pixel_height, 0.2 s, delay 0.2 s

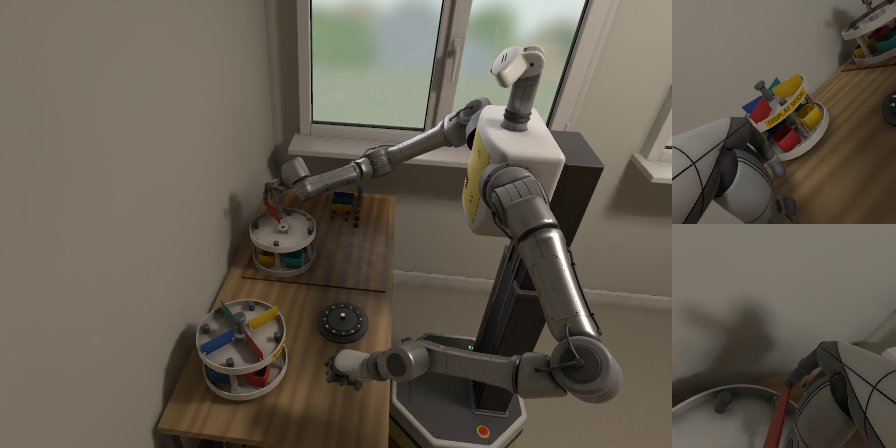R -213 936 1356, -11 99 -6, -55 -2 83, 60, tips 10 -1 134, 16 102 136, 7 48 68, -11 47 60. L 36 982 669, -20 98 8, 90 21 -38, 12, tips 16 -31 122, 18 -72 124, 7 -47 80, -11 -43 71. Base. Camera 1129, 1 59 80, 100 -2 0

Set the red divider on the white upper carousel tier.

R272209187500501499485t501523501i501479501m500499500r500500500 L341379147500500500499t500501500i500500500m500499500r500500500 B500500500
